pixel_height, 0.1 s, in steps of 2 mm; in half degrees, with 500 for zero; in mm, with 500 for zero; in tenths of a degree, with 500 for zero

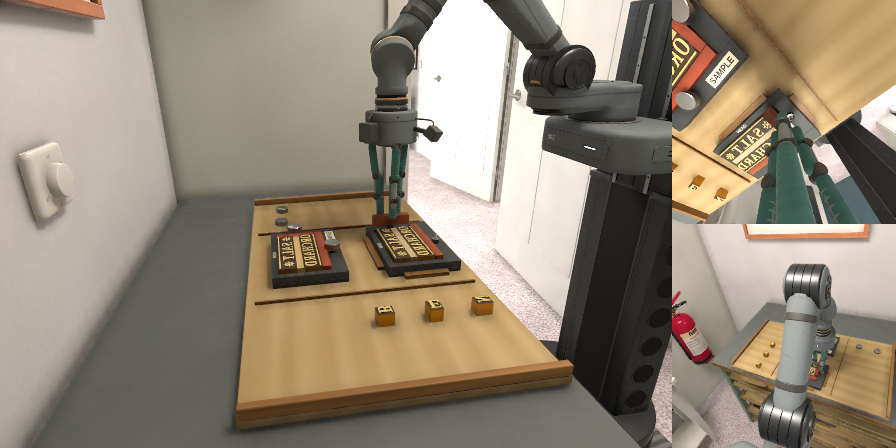R 103 301 838, 0 100 -4, -15 4 99, 25. Base. Camera 1182, -1 37 93, 100 3 0

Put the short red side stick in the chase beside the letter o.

R389208440503500500494
